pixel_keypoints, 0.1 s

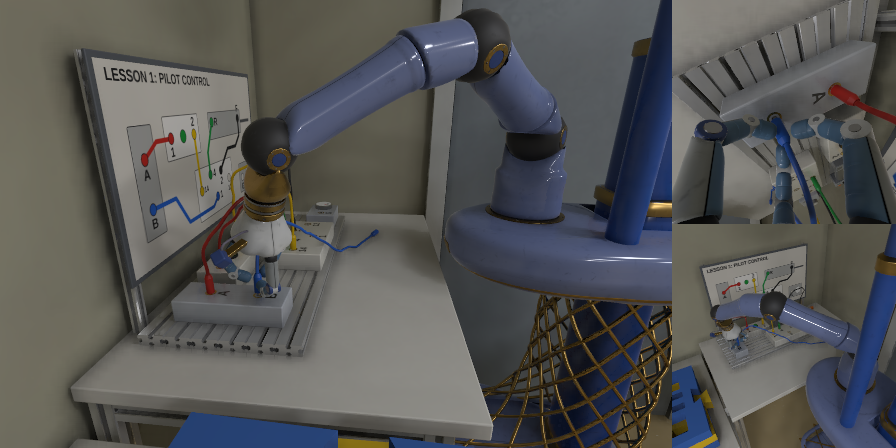R -134 97 636, -19 79 59, -51 -59 63, 19, tips 0 -17 132, 15 8 132, -15 8 132. Base. Camera 378, -1 -95 -32

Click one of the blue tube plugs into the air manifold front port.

R426501500424595503418574498t500499501i496498501m503498501
